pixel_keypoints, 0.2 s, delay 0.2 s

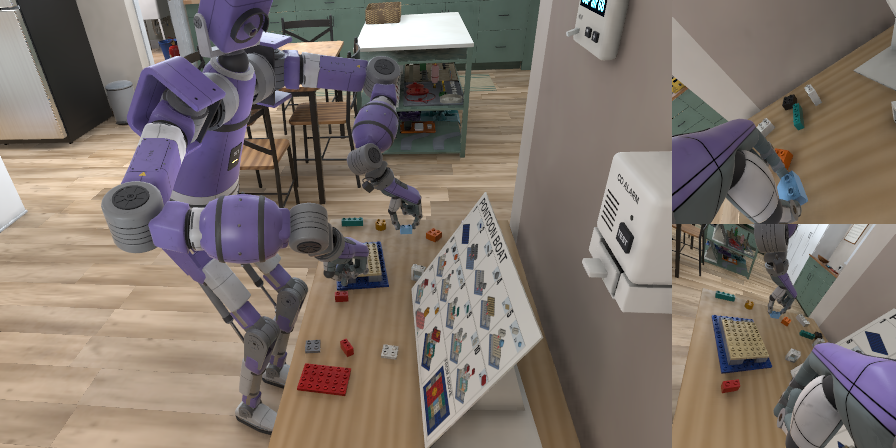R 18 119 1004, 2 82 57, 69 -42 59, 0, tips 21 44 80, 17 48 124, 6 43 74, -10 40 66. L 191 2 1318, 7 85 53, -100 6 4, 15, tips 15 -25 124, 16 -66 125, 7 -44 64, -10 -41 57. Base. Camera 761, -7 -85 -52

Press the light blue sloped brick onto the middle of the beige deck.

R507514500t500501501i500501501m500499500r500500500 L549441443545502447553501447t502483495i502517495m500499499r500499499 B500500500
